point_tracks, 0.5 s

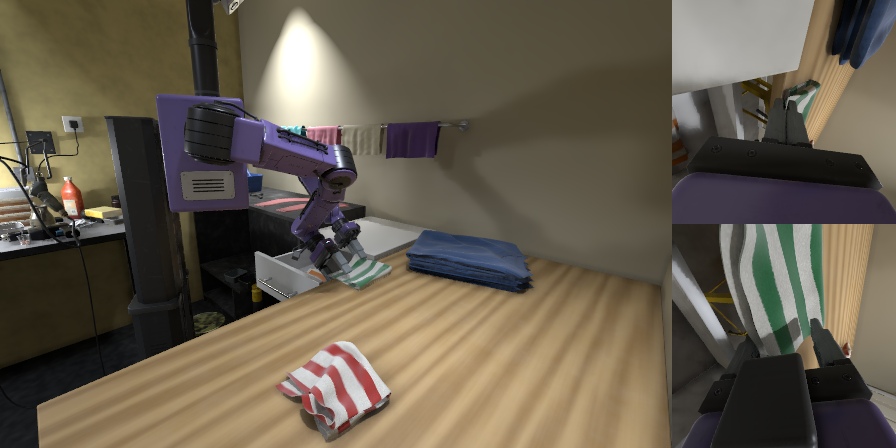R 16 167 959, 58 73 -35, 43 -64 -63, 72. L 89 115 1065, 51 75 -42, 43 -64 -63, 6. Base. Camera 1230, 1 -97 -26
0: (318.6, 246.9, 1.001)
1: (333.8, 283.3, 0.988)
2: (346.7, 267.8, 0.930)
10: (342.7, 229.6, 1.116)
11: (362.2, 253.6, 1.057)
12: (358.6, 257.8, 1.074)
base: (0.000, 0.000, 0.000)

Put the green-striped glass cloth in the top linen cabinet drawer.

0: (318.1, 236.3, 0.992)
1: (333.5, 272.9, 0.979)
2: (346.4, 256.6, 0.921)
10: (342.7, 229.6, 1.116)
11: (361.7, 254.1, 1.059)
12: (359.0, 257.3, 1.072)
base: (0.000, 0.000, 0.001)
